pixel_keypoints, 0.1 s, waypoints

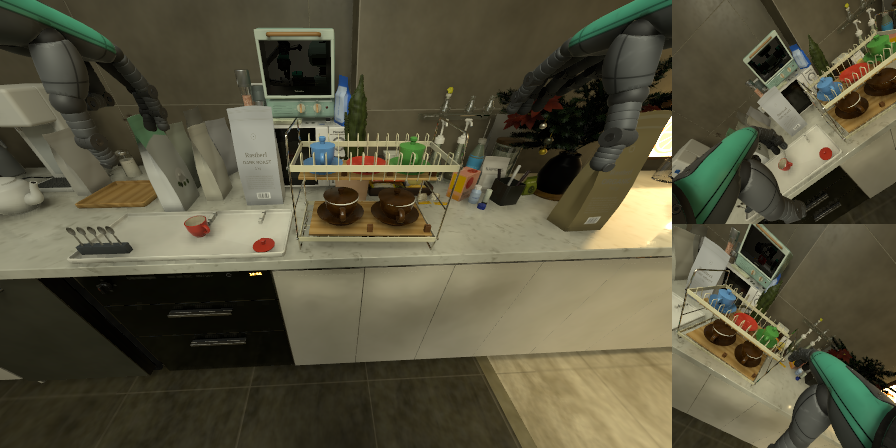R 252 -108 264, 1 69 72, 0 -72 69, 96, tips 16 -25 116, 21 118 117, 4 118 118, -13 119 114, -28 115 94. L -247 -107 271, -1 70 72, 0 72 -70, 76, tips 15 -1 125, 24 -92 125, 7 -92 125, -10 -40 66, -21 -39 60. Base. Head 0 30. Camera 470, 0 -81 -59

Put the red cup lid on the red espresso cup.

R805143504744398502679334502i499500499m500500500r500500500l500500500 L202161514265400504319345514t500501500i500500500m500500500r500500499l501500499 B516555504 E503504
